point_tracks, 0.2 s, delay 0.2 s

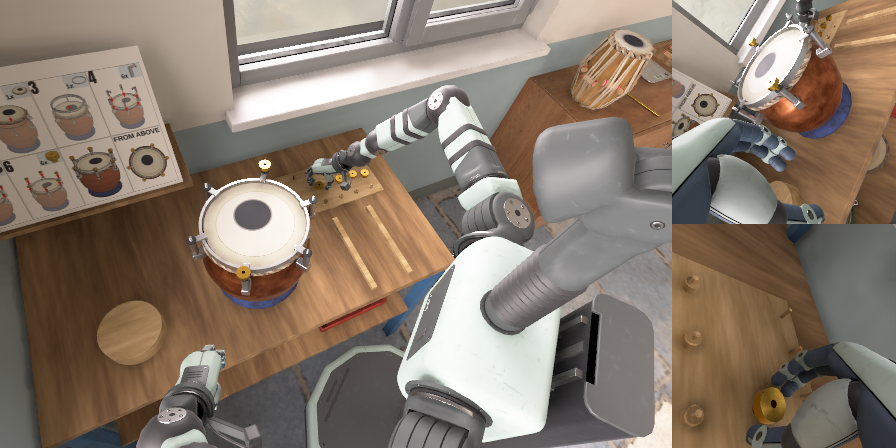R -52 -125 1252, -13 54 83, -92 -37 10, 38, tips 13 14 104, 20 65 105, 5 65 105, -8 34 55. L -192 253 634, -10 54 84, 9 84 -53, 43, tips 13 -12 105, 20 -67 105, 5 -67 105, -8 -34 55. Base. Camera 1012, 13 -54 -83
0: (322.5, 157.3, 1.152)
1: (327.0, 186.5, 1.249)
2: (310.1, 179.8, 1.255)
3: (0.013, 0.014, 0.104)
4: (0.020, 0.065, 0.105)
5: (0.005, 0.065, 0.105)
6: (-0.008, 0.034, 0.055)
10: (200.4, 363.1, 0.534)
11: (212.8, 403.1, 0.618)
12: (215.6, 361.3, 0.651)
13: (0.013, -0.012, 0.105)
14: (0.020, -0.067, 0.105)
15: (0.005, -0.067, 0.105)
16: (-0.008, -0.034, 0.055)
base: (0.000, 0.000, 0.000)

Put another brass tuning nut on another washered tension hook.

0: (322.5, 157.3, 1.152)
1: (325.3, 185.8, 1.250)
2: (311.8, 180.6, 1.254)
3: (0.013, 0.021, 0.104)
4: (0.020, 0.057, 0.105)
5: (0.005, 0.059, 0.105)
10: (200.4, 363.1, 0.534)
11: (212.8, 403.0, 0.618)
12: (215.6, 361.3, 0.651)
14: (0.020, -0.068, 0.105)
15: (0.005, -0.068, 0.105)
16: (-0.008, -0.033, 0.055)
